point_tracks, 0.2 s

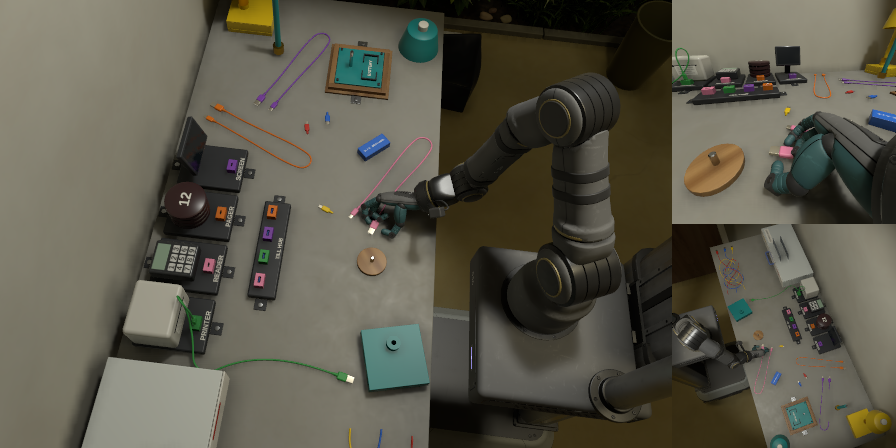R 80 13 1163, -46 80 37, -79 -57 24, 15, tips 14 20 90, 14 59 92, 5 36 62. Base. Camera 1047, 4 -44 -90
0: (402.9, 180.9, 1.118)
1: (380.3, 233.8, 1.159)
2: (366.8, 224.3, 1.167)
3: (0.014, 0.020, 0.090)
4: (0.014, 0.059, 0.092)
5: (0.005, 0.036, 0.062)
base: (0.000, 0.000, 0.000)

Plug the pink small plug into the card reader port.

0: (403.1, 179.4, 1.113)
1: (379.2, 231.8, 1.154)
2: (367.9, 223.8, 1.162)
3: (0.015, 0.025, 0.090)
4: (0.015, 0.054, 0.092)
5: (0.004, 0.037, 0.062)
